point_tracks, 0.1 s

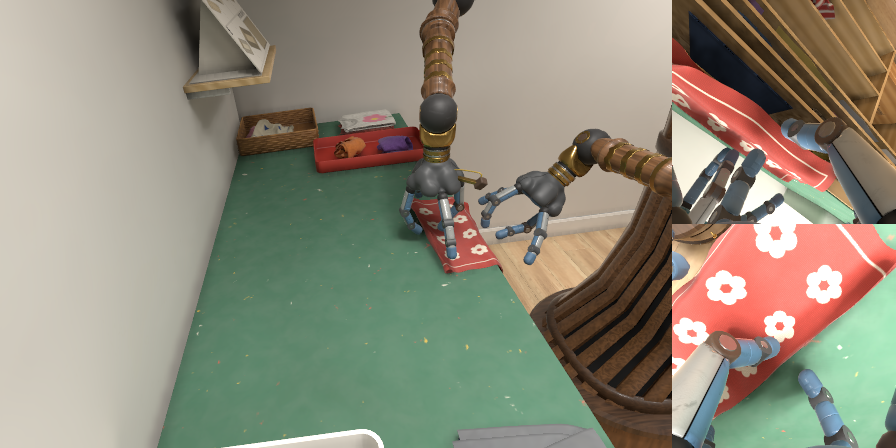R 240 4 1098, 8 85 53, -99 12 -4, 38, tips 0 -20 179, 141 0 160, 0 37 179, -140 0 160. L 412 18 1128, -63 69 35, 77 50 39, 35, tips 0 10 179, 139 0 161, 0 -45 179, -140 0 160. Base. Camera 644, -10 -84 -52
0: (434.3, 180.7, 1.035)
1: (444.0, 223.1, 1.100)
2: (420.9, 225.9, 1.097)
3: (0.000, -0.020, 0.179)
4: (0.141, 0.000, 0.160)
5: (0.000, 0.037, 0.179)
6: (-0.140, 0.000, 0.160)
10: (535.4, 196.0, 1.086)
11: (504.8, 235.3, 1.139)
12: (491.1, 224.5, 1.118)
13: (0.000, 0.010, 0.179)
14: (0.139, 0.000, 0.161)
15: (0.000, -0.045, 0.179)
16: (-0.140, 0.000, 0.160)
base: (0.000, 0.000, 0.000)

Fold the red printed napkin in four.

0: (434.5, 185.4, 1.041)
1: (444.1, 227.3, 1.106)
2: (421.1, 230.0, 1.103)
3: (0.000, -0.019, 0.179)
5: (0.000, 0.038, 0.179)
10: (535.4, 195.9, 1.086)
11: (504.8, 235.3, 1.139)
12: (491.1, 224.5, 1.118)
14: (0.140, 0.000, 0.160)
15: (0.000, -0.044, 0.179)
